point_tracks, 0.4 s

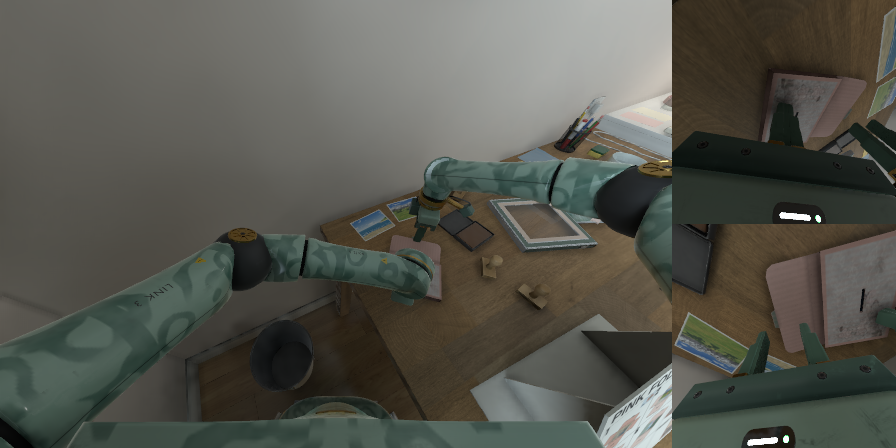R 245 22 668, 1 64 76, -28 74 -62, 43. L 181 154 604, 22 30 93, 25 -94 24, 0. Base. Head 0 50. Camera 589, 0 -64 -77
0: (429.8, 201.4, 0.577)
1: (417.7, 222.5, 0.688)
2: (416.5, 238.6, 0.649)
10: (405.1, 276.5, 0.493)
11: (402.9, 276.3, 0.606)
12: (401.5, 283.7, 0.602)
base: (0.000, 0.000, 0.000)
head: (-0.001, 0.873)

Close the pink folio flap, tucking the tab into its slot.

0: (427.8, 212.5, 0.601)
1: (416.5, 230.4, 0.715)
2: (415.2, 248.1, 0.671)
10: (404.3, 276.4, 0.497)
11: (402.2, 276.2, 0.610)
12: (400.9, 283.7, 0.605)
